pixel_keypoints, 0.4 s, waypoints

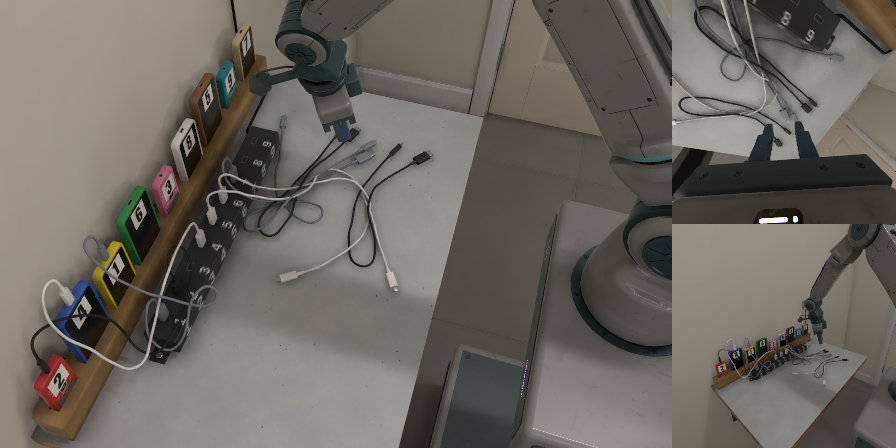R 6 -154 1061, 18 39 90, -26 -87 42, 30. Base. Camera 891, -1 -58 -81

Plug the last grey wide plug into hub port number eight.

R479314542526370531511337532 B500500500
